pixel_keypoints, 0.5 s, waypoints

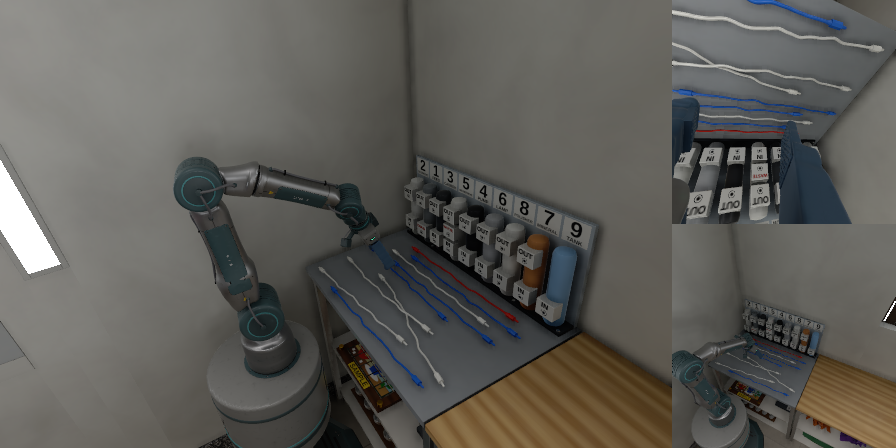R 121 70 1218, 37 52 77, -46 -62 63, 90. Base. Camera 867, -13 -87 -48

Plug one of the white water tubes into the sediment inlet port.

R544496563548533583538525538 B500500500
